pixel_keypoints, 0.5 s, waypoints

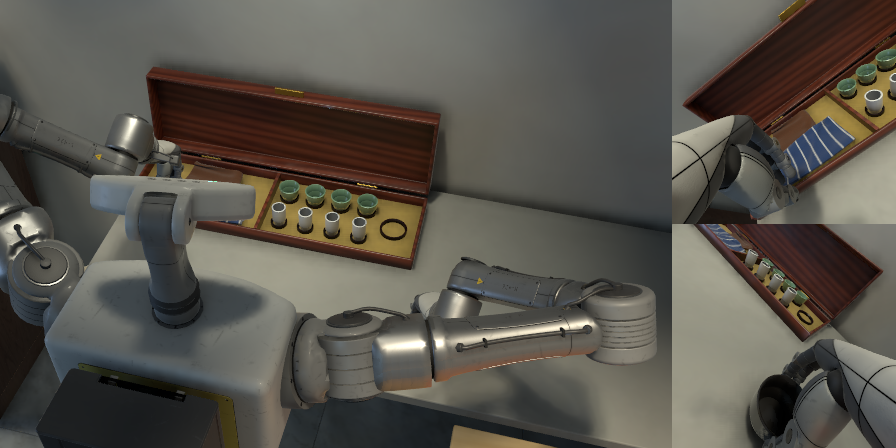R 178 229 1652, -2 70 72, -11 -72 69, 65, tips 12 10 134, 26 92 136, 7 92 135, -11 44 64. L -362 -79 1766, -4 76 65, -23 63 -74, 9, tips 17 -38 135, 24 -63 135, 6 -63 136, -11 -64 132. Base. Camera 1382, 2 -70 -72

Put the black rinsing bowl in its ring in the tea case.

R593602493590679497583638491t501515499i499492500m500492499r500503497 L329377500331451499338438501t500500500i500500500m500500500r500500500 B500500500
